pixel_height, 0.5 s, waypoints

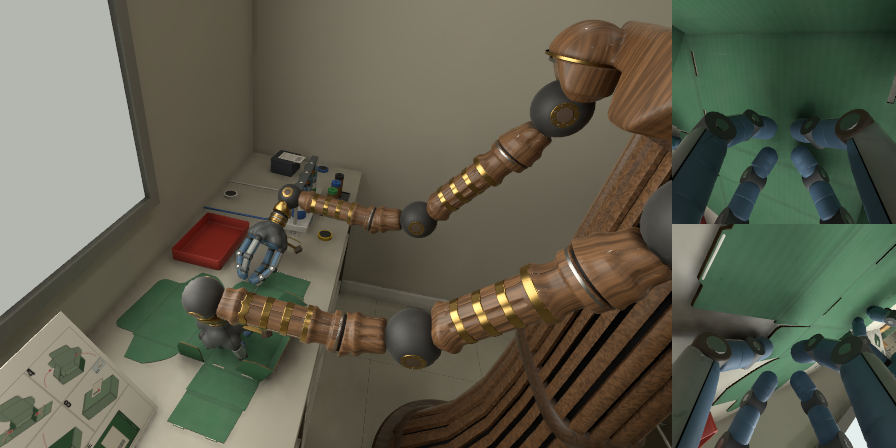R -175 805 873, -35 64 -68, -29 -76 -58, 33, tips 0 -29 181, 23 0 179, 0 23 179, -23 0 179. L -162 819 653, 12 90 41, 50 30 -81, 26, tips 0 22 177, 24 0 179, 0 -23 179, -22 2 178. Base. Camera 846, 6 56 83, 99 -12 0

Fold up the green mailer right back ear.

R247273055489499505490t500511496i500500500m500500500r500500500 L239339007502501500519t500519507i500500500m500500500r480496508 B500500500
